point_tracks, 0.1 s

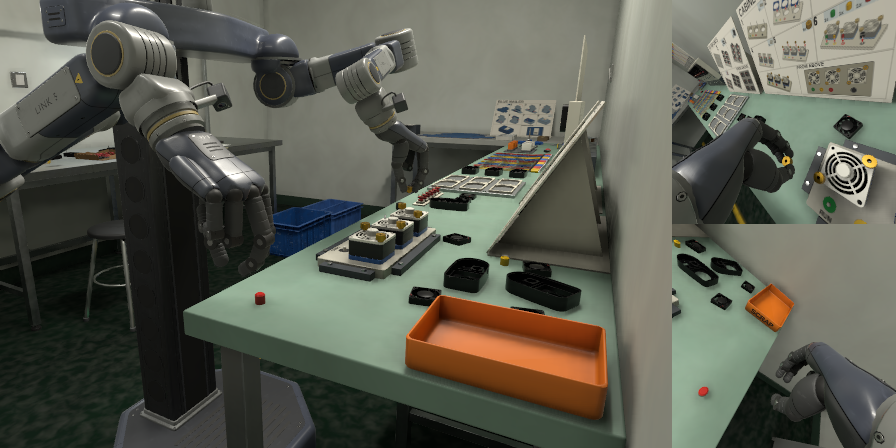R -110 37 510, -1 96 26, 88 13 -45, 24, tips 15 28 125, 24 66 126, 7 66 126, -10 40 66, -21 39 59. L 150 -79 972, 0 96 26, -90 11 -43, 7, tips 15 -36 124, 24 -58 125, 7 -59 125, -10 -43 56, -22 -42 51. Base. Camera 267, 0 -97 -26
0: (229.0, 145.8, 0.479)
1: (218.9, 253.3, 0.520)
2: (250.3, 260.0, 0.500)
3: (0.015, 0.028, 0.125)
4: (0.024, 0.066, 0.126)
5: (0.007, 0.066, 0.126)
6: (-0.010, 0.040, 0.066)
7: (-0.021, 0.039, 0.059)
10: (409.9, 126.2, 0.940)
11: (401.9, 185.5, 0.966)
12: (412.7, 184.5, 0.977)
13: (0.015, -0.036, 0.124)
14: (0.024, -0.058, 0.125)
15: (0.007, -0.059, 0.125)
16: (-0.010, -0.043, 0.056)
17: (-0.022, -0.042, 0.051)
base: (0.000, 0.000, 0.000)

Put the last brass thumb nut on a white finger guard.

0: (229.2, 145.9, 0.479)
1: (219.0, 253.4, 0.520)
2: (250.6, 260.0, 0.501)
3: (0.014, 0.027, 0.125)
10: (400.7, 126.2, 0.893)
11: (394.0, 188.4, 0.921)
12: (402.6, 187.6, 0.929)
13: (0.016, -0.049, 0.119)
14: (0.023, -0.052, 0.123)
15: (0.006, -0.052, 0.122)
17: (-0.021, -0.042, 0.051)
